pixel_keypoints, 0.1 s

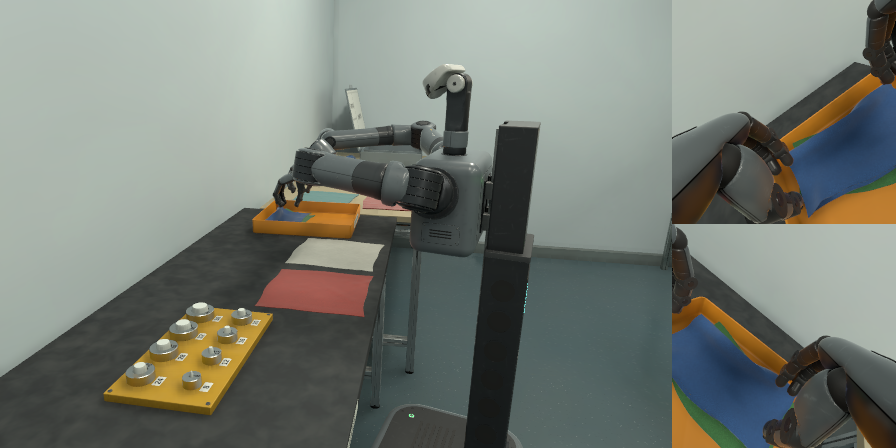R -137 -134 1909, -2 98 21, -100 -3 5, 39, tips 17 19 124, 26 75 125, 6 75 125, -15 75 121. L -160 -76 1733, -7 93 37, 98 14 -17, 30, tips 17 -24 123, 26 -70 124, 6 -70 124, -15 -70 121. Base. Camera 523, 2 -96 -28

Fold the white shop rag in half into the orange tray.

R464399499470446499458445499t500500500i500500500m500500500r500500500 L456415499462467499446464500t500500500i500500500m500500500r500500500 B450500500
